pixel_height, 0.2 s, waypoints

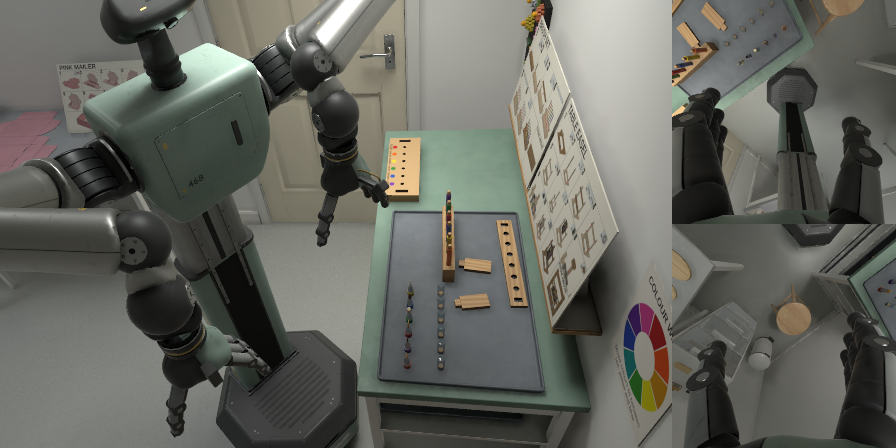R -267 692 355, 0 100 1, 72 0 69, 126, tips 0 -75 145, 23 74 147, 0 74 147, -23 74 147. L -54 668 689, 0 100 1, -72 0 -69, 126, tips 0 76 145, 23 -74 147, 0 -74 147, -23 -74 147. Base. Camera 1114, -9 70 71, 99 12 0

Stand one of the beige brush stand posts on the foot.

R217387424500500500500 L349213447499500500500 B499500501
